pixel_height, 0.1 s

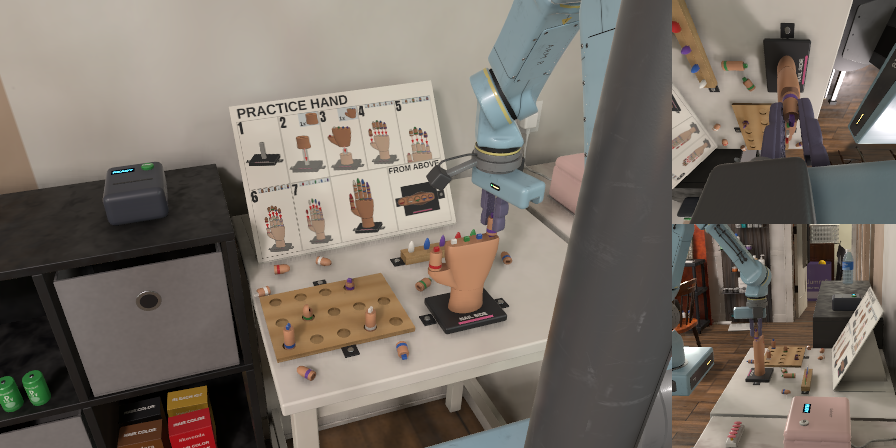R 221 435 736, 1 100 0, 50 -1 -87, 13. Base. Camera 608, -2 51 86, 100 3 0

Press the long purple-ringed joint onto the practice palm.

R488222163500500500490 B500500500
